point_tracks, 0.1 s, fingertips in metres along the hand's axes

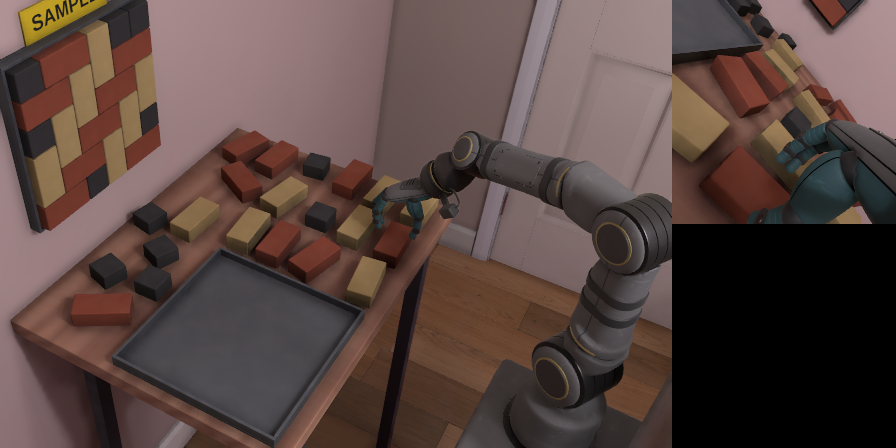R 105 6 1352, -8 75 65, -91 -33 27, 49, tips 13 8 105, 18 70 106, 4 70 105. Base. Camera 940, 7 -75 -66
0: (404.4, 171.8, 1.273)
1: (413.5, 233.0, 1.343)
2: (376.7, 219.9, 1.361)
3 thumb: (0.013, 0.008, 0.105)
4 index: (0.018, 0.070, 0.106)
5 middle: (0.004, 0.070, 0.105)
base: (0.000, 0.000, 0.000)

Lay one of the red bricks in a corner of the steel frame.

0: (404.9, 171.4, 1.275)
1: (414.0, 232.4, 1.344)
2: (377.1, 219.3, 1.363)
4 index: (0.018, 0.069, 0.106)
